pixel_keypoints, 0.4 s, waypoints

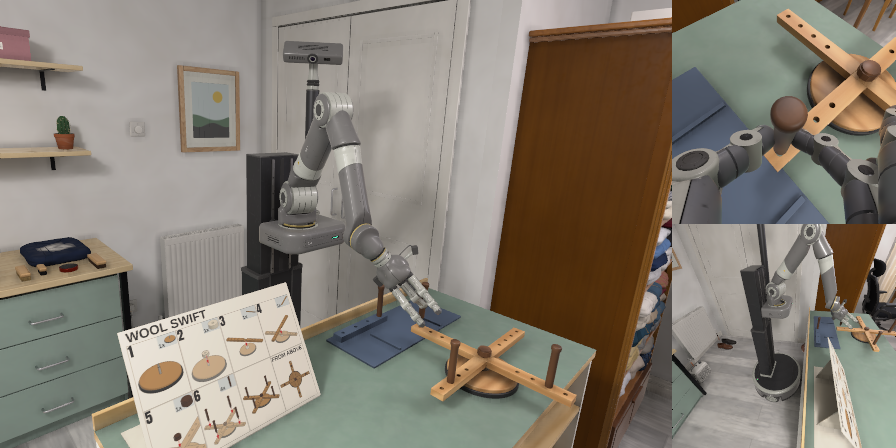R 261 234 1323, 67 71 20, 1 26 -96, 13, tips 0 -20 175, 30 102 174, 0 16 177, -30 97 175. Base. Camera 710, 4 -97 -25

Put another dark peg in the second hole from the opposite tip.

R568577492593617481594621490t500512496i500506496m500481492r500499501 B500500500
